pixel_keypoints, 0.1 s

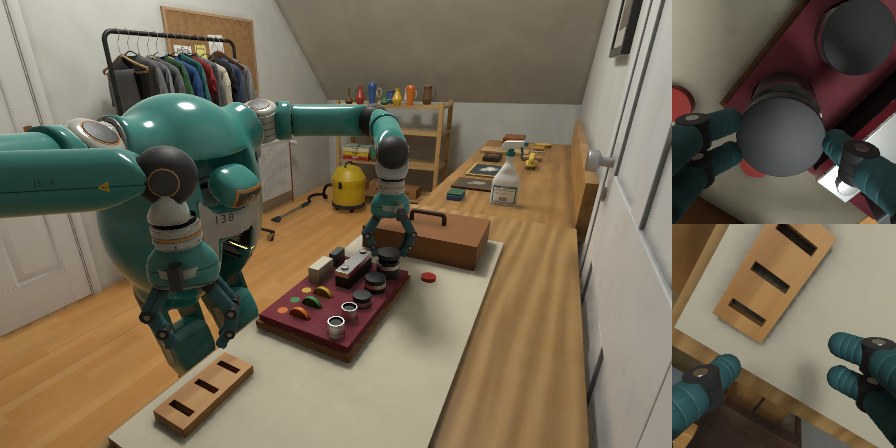R -199 160 534, 2 93 37, 99 -7 13, 54, tips 0 -36 145, 12 35 146, -12 35 146. L 126 62 900, 1 93 38, -99 7 -13, 49, tips 0 32 145, 12 -33 146, -12 -33 146. Base. Camera 508, -2 -93 -37

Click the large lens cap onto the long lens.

R347554500332669500388660501t500500500i500499500m500499500 L553466500540538501562536499t500489498i500508498m500509498 B500500500
